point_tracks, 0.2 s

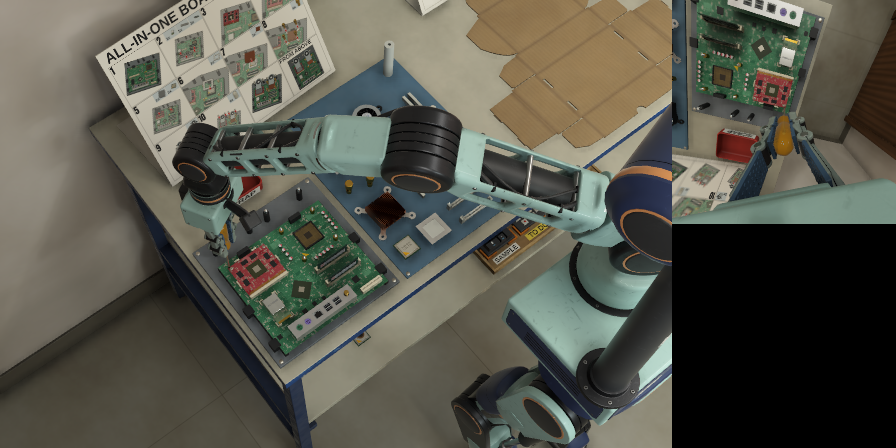R -193 28 1555, 0 47 89, -39 82 -43, 18. Base. Camera 1521, -2 -47 -88
0: (213.9, 205.9, 1.449)
1: (227.4, 230.5, 1.563)
2: (217.6, 248.9, 1.547)
base: (0.000, 0.000, 0.000)

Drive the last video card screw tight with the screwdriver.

0: (214.8, 205.3, 1.449)
1: (228.0, 236.2, 1.558)
2: (218.6, 242.9, 1.552)
